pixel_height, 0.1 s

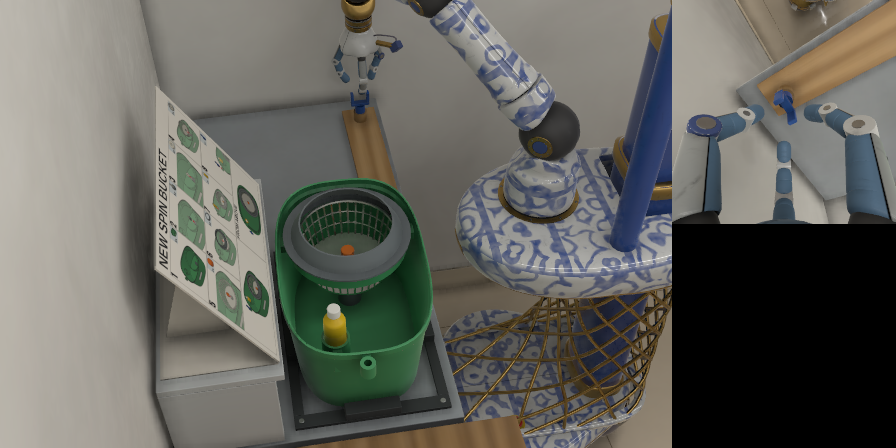R 3 1264 1674, -1 100 0, -79 0 -61, 50, tips 0 -33 146, 29 17 146, -28 16 146. Base. Camera 1386, -3 72 69, 100 4 0

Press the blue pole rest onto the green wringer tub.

R359087100500499500499i500500500m500500500 B500500500
